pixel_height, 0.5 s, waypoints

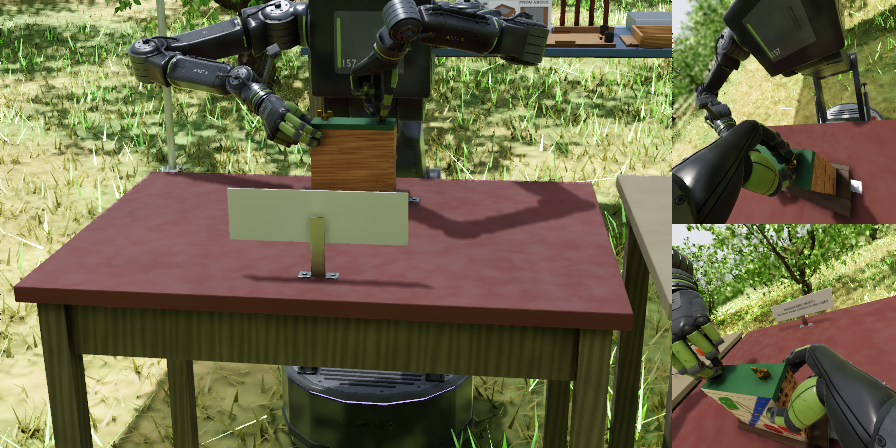R -47 479 1962, 86 49 -15, -16 -1 -99, 49, tips 16 14 124, 24 78 125, 7 79 125, -10 43 56, -22 42 51. L 80 426 1938, -1 100 2, 48 2 -88, 13, tips 14 -33 124, 24 -61 126, 6 -61 125, -10 -40 66, -21 -39 60. Base. Camera 616, -1 32 95, 100 2 0

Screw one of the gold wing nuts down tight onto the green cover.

R318135134502500500485t504536490i497482497m499480494r500500500l501500500 L381101207501385498501t501501500i499501499m500500500r499500500l500500500 B500500500
